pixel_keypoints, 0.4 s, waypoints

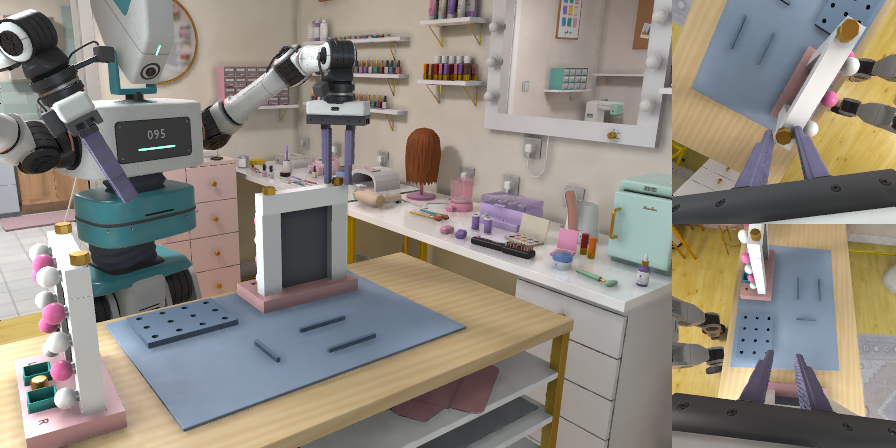R -339 -54 926, 37 81 45, 50 23 -84, 33. L 4 -100 1263, 0 96 27, -96 -8 28, 34. Base. Camera 503, 1 -96 -27

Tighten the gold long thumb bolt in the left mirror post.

R248350500287444500293453500 L501348500489429497513431503 B500500500
